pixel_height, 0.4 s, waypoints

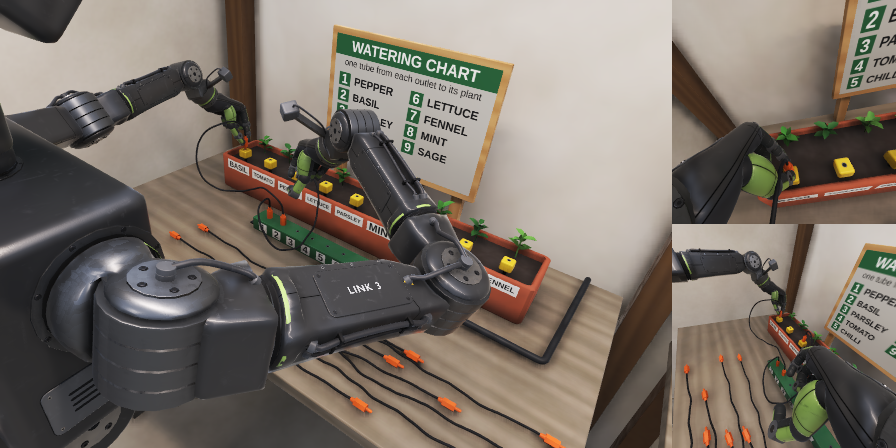R -57 434 771, -44 90 0, -8 -4 100, 26, tips 16 18 107, 16 75 108, 6 44 74, -10 41 65, -21 39 59. L -208 510 1148, 38 91 -19, -39 -3 -92, 1, tips 15 -35 124, 16 -57 125, 7 -45 62, -10 -43 56, -22 -41 51. Base. Camera 664, 4 56 83, 100 -8 0

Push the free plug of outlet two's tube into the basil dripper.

R288185230500500500501t500500499m500500499r500500499l501500499 L244140148500500500499t502481493i503519492m500500500r500500500l501501501 B500500500
